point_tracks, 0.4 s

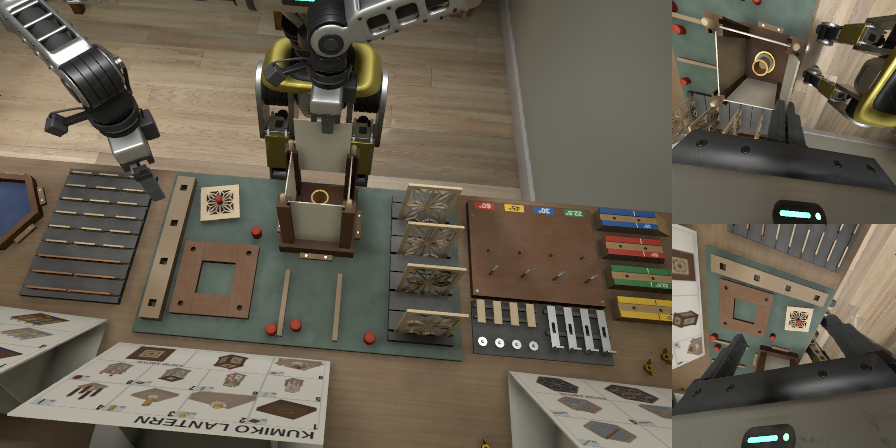R -325 -98 783, -3 45 89, -43 -81 39, 110. L -15 -176 809, -3 45 89, 8 -89 45, 1. Base. Camera 1746, 3 -45 -89
0: (118.5, 120.6, 0.676)
1: (156.6, 195.6, 0.757)
2: (136.4, 138.1, 0.809)
10: (327.7, 74.2, 0.702)
11: (327.3, 119.4, 0.814)
12: (326.3, 128.7, 0.804)
base: (0.000, 0.000, 0.000)

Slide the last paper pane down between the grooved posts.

0: (118.6, 120.6, 0.676)
1: (156.7, 195.6, 0.757)
2: (136.4, 138.1, 0.809)
10: (327.3, 101.7, 0.757)
11: (326.8, 140.7, 0.869)
12: (325.9, 149.2, 0.860)
